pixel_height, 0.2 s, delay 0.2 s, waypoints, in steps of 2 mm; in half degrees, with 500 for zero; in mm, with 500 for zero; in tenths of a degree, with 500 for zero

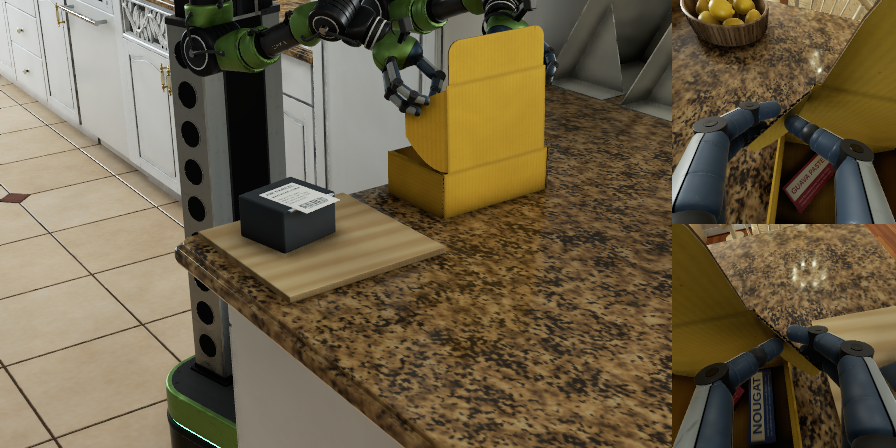R 143 517 1704, 42 59 -69, -87 5 -49, 8, tips 0 -9 141, 12 11 143, -12 22 145. L 362 518 1849, 47 59 -66, -79 -5 -61, 9, tips 0 9 140, 12 -12 143, -12 -23 145. Base. Camera 1651, -1 40 92, 100 2 0

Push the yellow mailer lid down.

R434096567500483500492t500510498i500488497m500484496 L525076567500518500491t500490497i500512497m500515497 B500500500
